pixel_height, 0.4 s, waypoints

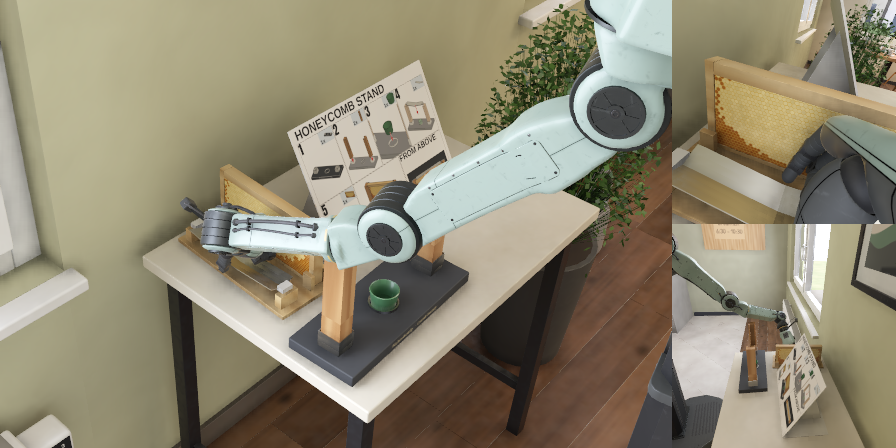R -131 1187 1410, -26 91 31, 70 -4 71, 41, tips 20 15 149, 20 98 150, 8 52 89, -13 48 79. Base. Camera 1233, 3 61 79, 100 -5 0

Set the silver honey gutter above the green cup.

R240256042500500500498t500501500i500498500m500500501r500500501 B500500500
